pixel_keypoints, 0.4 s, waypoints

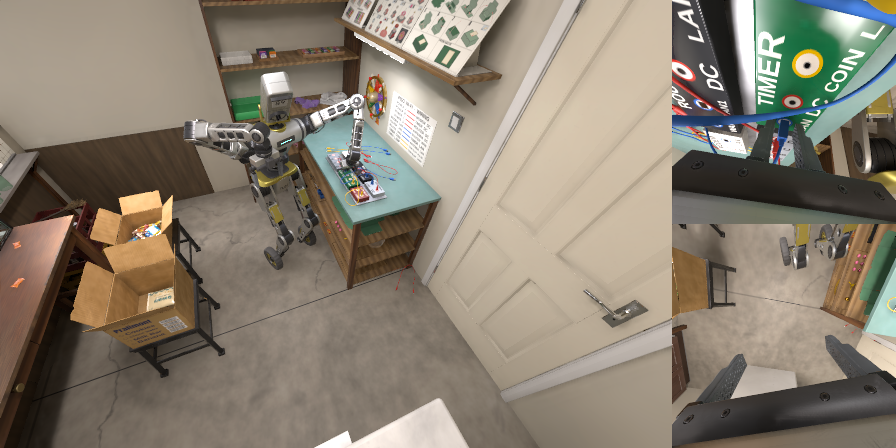R -284 -194 1109, -2 68 73, 71 -51 49, 110. L 63 -360 1724, -22 19 96, -93 26 -27, 26. Base. Camera 1882, 2 -68 -73

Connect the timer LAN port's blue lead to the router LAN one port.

R428394500 L513396488505413487512411487 B500500500
